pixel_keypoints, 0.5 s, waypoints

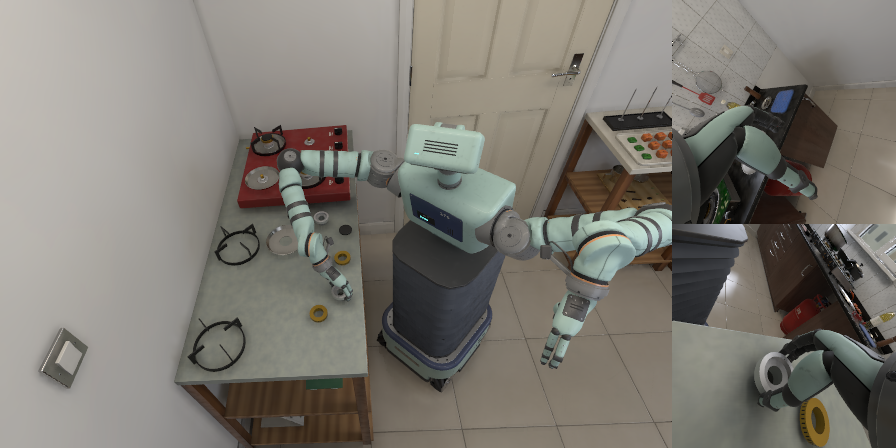R 15 221 1281, 9 68 73, 71 47 -52, 53, tips 13 4 105, 20 70 105, 5 70 105. L 413 219 746, 10 68 73, 49 -67 56, 81, tips 13 10 103, 18 -89 104, 3 -90 105. Base. Camera 1118, -9 -67 -73

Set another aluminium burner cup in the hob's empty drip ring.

R499564494497589492509603498t501527496i499485499m500487497 L735620500718638500709703500 B500500500
